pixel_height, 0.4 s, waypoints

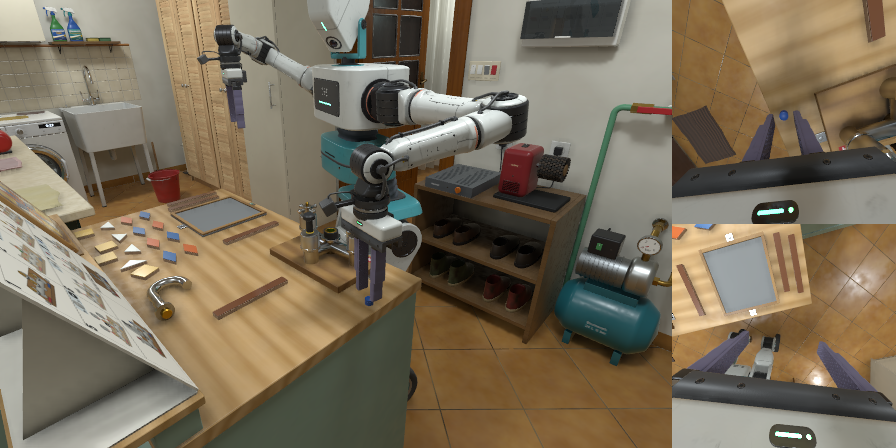R -338 222 1311, 0 100 0, -39 0 92, 128. L 58 444 640, 0 100 0, -54 0 84, 36. Base. Camera 481, -1 42 91, 100 2 0

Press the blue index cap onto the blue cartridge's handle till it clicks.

R236120260 L368296017501500500474 B500500500
